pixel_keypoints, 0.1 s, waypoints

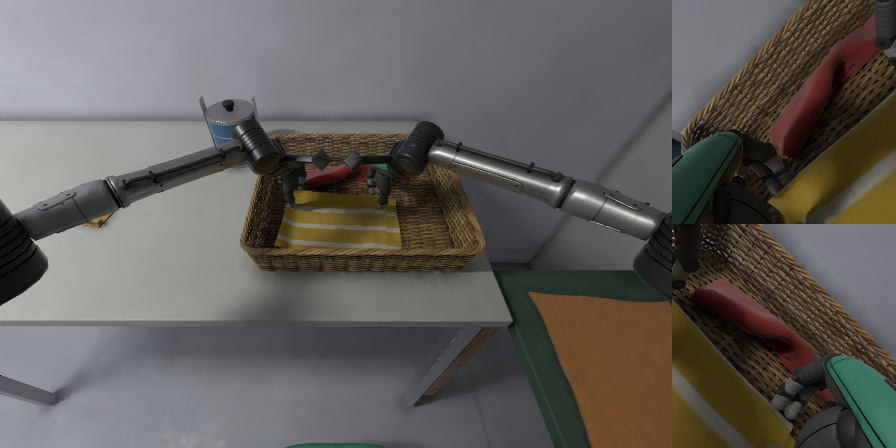R 97 -63 675, 0 67 74, -18 -73 66, 31, tips 15 24 124, 24 70 125, 6 70 125, -10 40 66, -22 39 60. L -94 -66 677, -1 67 74, -18 73 -66, 31, tips 15 -24 124, 24 -69 125, 6 -70 125, -10 -40 66, -21 -39 59. Base. Head 0 42. Camera 495, 0 -67 -74

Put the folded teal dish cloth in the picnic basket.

R548379500544461496538436503t500500500i500500500m500500500r500500499l500500500 L453378500455459496461434503t500500499i500499501m500500500r500500500l500500500 B500500500 E502504
